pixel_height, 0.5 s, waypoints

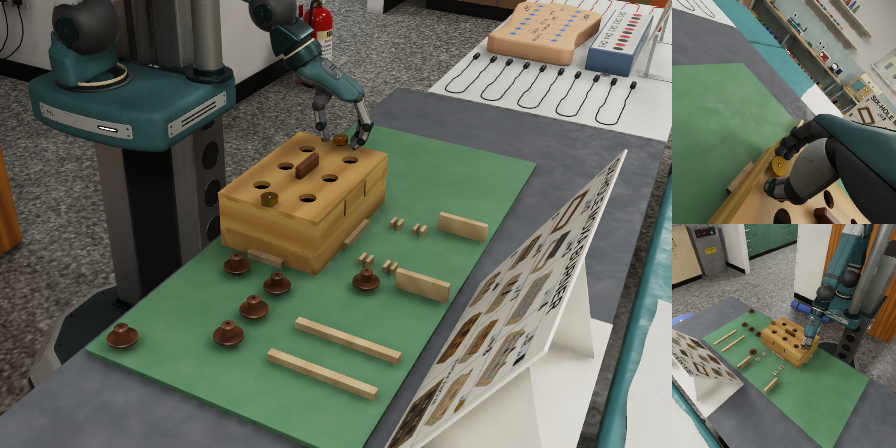R 22 545 1152, 0 100 -2, 94 -1 -35, 37, tips 14 22 124, 24 71 126, 6 77 126. Base. Camera 664, 2 53 85, 100 -3 0

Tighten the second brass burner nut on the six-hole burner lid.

R339135119462449506497t500500500i500500500m500495499 B500500500
